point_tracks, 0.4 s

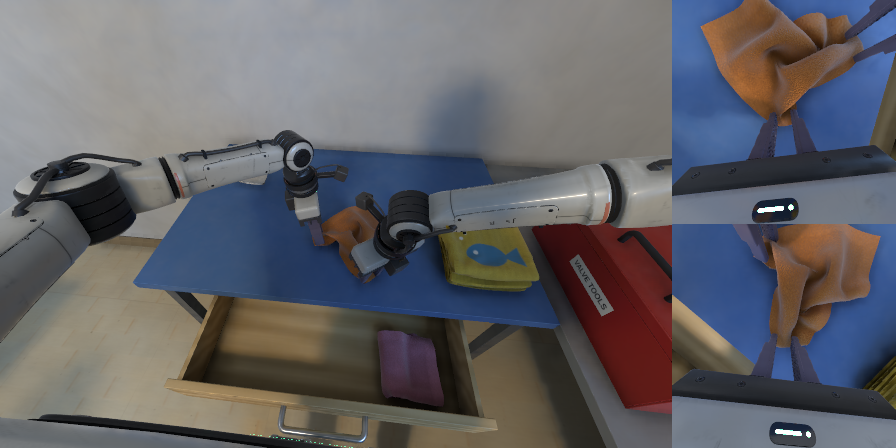R 77 114 593, -11 48 87, 88 -35 31, 26. L -46 29 670, 13 64 76, 15 74 -65, 25. Base. Head 6 49. Camera 1319, 0 -66 -75
0: (382.4, 252.4, 0.489)
1: (359.8, 276.4, 0.586)
2: (376.3, 268.3, 0.600)
10: (307.7, 202.1, 0.579)
11: (318.4, 240.9, 0.656)
12: (316.5, 227.6, 0.685)
base: (0.000, 0.000, 0.000)
head: (0.101, 0.849)

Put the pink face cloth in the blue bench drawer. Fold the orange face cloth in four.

0: (384.8, 252.7, 0.492)
1: (363.4, 275.7, 0.590)
2: (376.7, 269.1, 0.602)
10: (307.3, 201.1, 0.584)
11: (317.8, 238.6, 0.663)
12: (316.3, 227.8, 0.687)
head: (0.099, 0.850)
